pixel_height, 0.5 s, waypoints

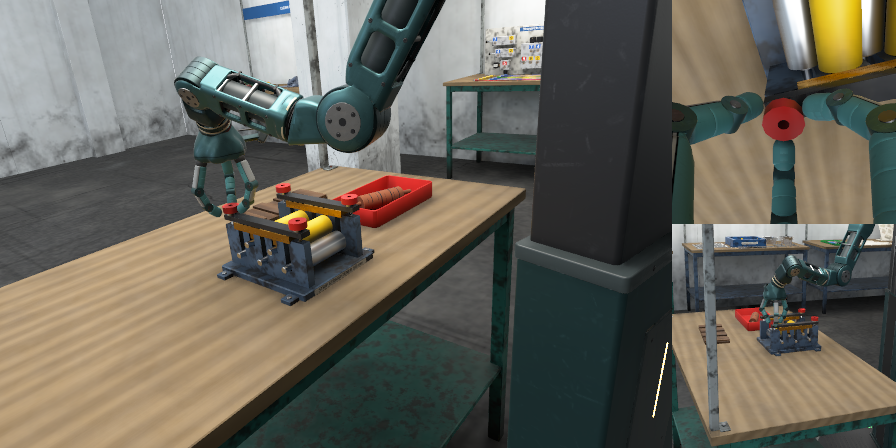R -228 276 859, 0 100 0, 11 0 -99, 36, tips 0 -26 151, 21 12 150, -23 14 151. Base. Camera 411, -3 36 93, 100 9 0

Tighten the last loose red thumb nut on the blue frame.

R230205134500420500508t500497502i504502502m498501501 B500500500
